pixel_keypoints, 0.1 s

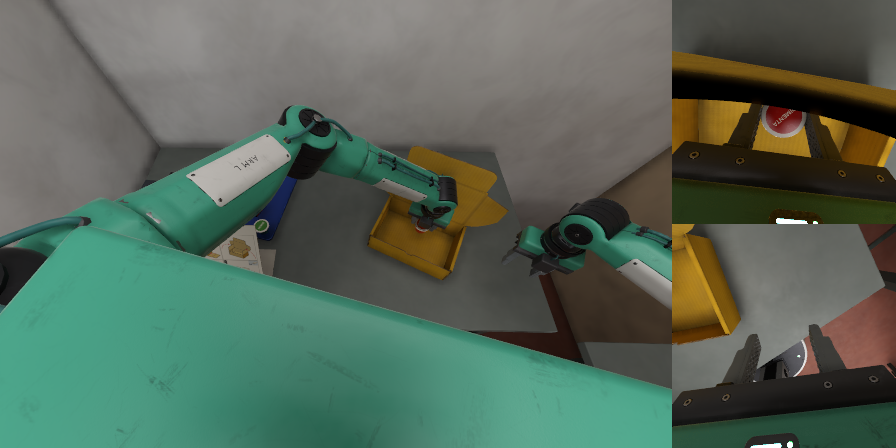R 442 100 653, 0 48 88, 87 43 -24, 55. L 274 -2 854, 9 33 94, 88 41 -23, 49. Base. Camera 817, 0 -49 -87

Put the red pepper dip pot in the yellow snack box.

R717530500 L591484535591509532574498529 B500500500
